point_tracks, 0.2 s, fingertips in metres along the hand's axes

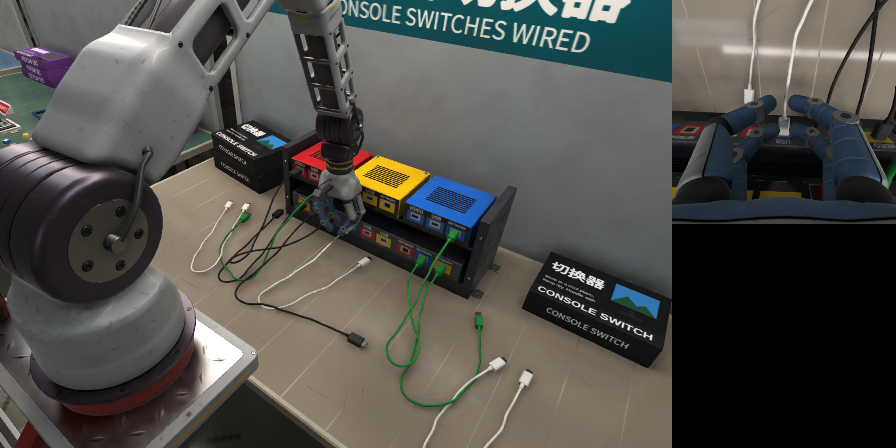R 9 1 984, 1 80 60, -84 -32 44, 12, tips 19 -15 145, 18 13 144, -18 13 144, -18 -13 144. Base. Camera 1481, 2 -80 -59
0: (338.8, 179.4, 0.913)
1: (344.6, 225.6, 0.977)
2: (333.2, 221.3, 0.991)
3 thumb: (0.019, -0.015, 0.145)
4 index: (0.018, 0.013, 0.144)
5 middle: (-0.018, 0.013, 0.144)
6 ring: (-0.018, -0.013, 0.144)
base: (0.000, 0.000, 0.000)

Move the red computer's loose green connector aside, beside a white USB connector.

0: (334.8, 161.4, 0.878)
1: (343.5, 211.4, 0.940)
2: (326.9, 205.4, 0.959)
3 thumb: (0.018, -0.020, 0.146)
4 index: (0.018, 0.021, 0.146)
5 middle: (-0.018, 0.020, 0.147)
6 ring: (-0.018, -0.020, 0.146)
